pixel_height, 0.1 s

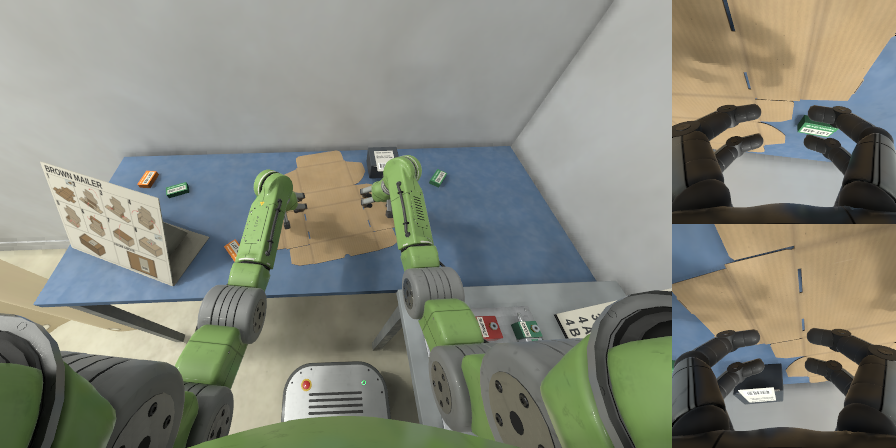R 147 700 565, -9 93 37, -99 -7 -8, 46, tips 18 -31 131, 18 31 131, -18 31 131, -18 -31 131. L -172 704 537, -7 90 43, -97 4 -23, 46, tips 18 31 131, 18 -31 131, -18 -31 131, -18 31 131. Base. Head -2 56. Camera 778, 0 83 56, 100 0 0

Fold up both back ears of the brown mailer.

R375191067517498503500t500500500i500500500m500500500r500500500 L285201058519492501501t500500500i500500500m500500500r500500500 B500500500
